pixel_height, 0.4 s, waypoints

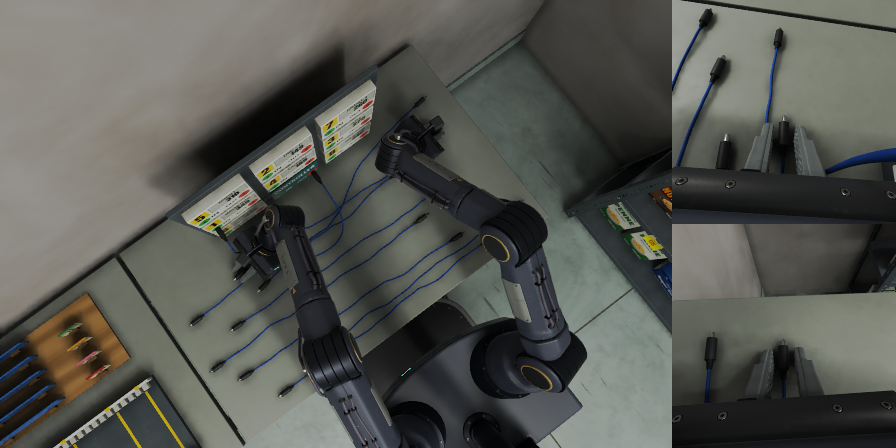R 224 1244 383, 54 71 45, 64 0 -77, 22. L -247 1242 38, -54 70 -46, -65 0 76, 22. Base. Camera 1260, -2 99 12, 100 2 0

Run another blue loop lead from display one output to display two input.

R434130016500500500481 L240271015501500500478 B500500500
